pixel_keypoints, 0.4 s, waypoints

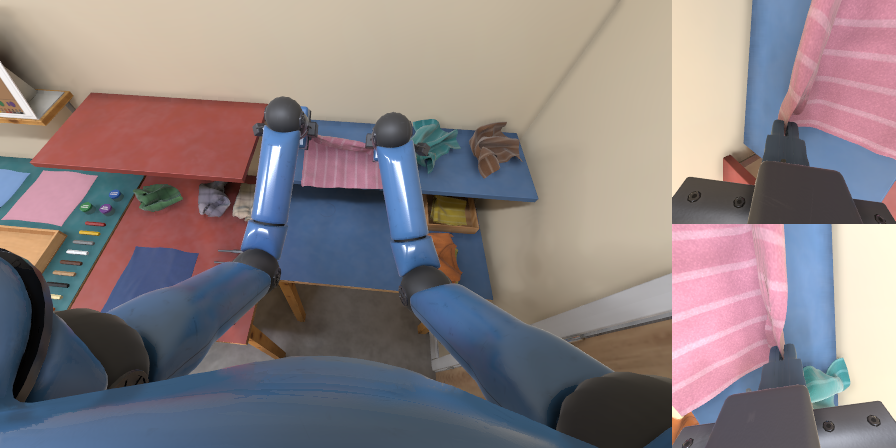R 124 -212 791, 5 -12 99, 7 -99 -13, 3. L -83 -247 791, 9 -14 99, -10 98 15, 2. Base. Camera 1754, 0 -52 -86

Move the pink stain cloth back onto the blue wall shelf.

R551372499544393499545386502 L461363498470382498470374501 B501500500
